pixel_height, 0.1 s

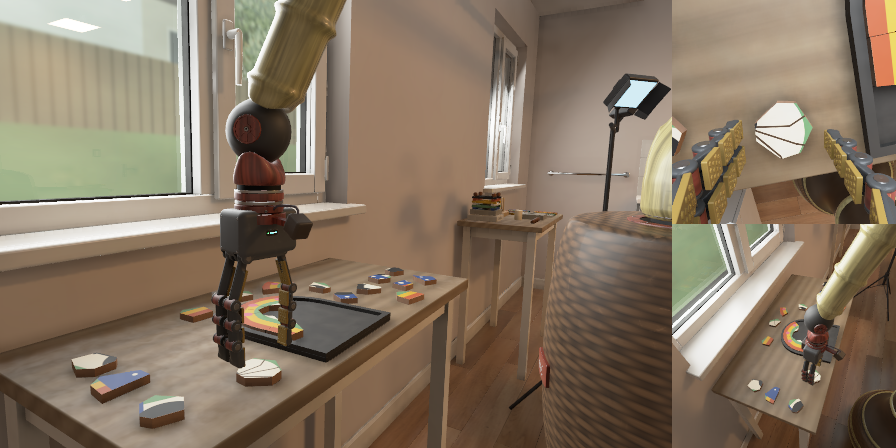R -99 236 582, 0 100 0, 68 0 73, 76. Camera 289, 0 13 99, 100 -2 0

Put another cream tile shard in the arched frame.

R258349039
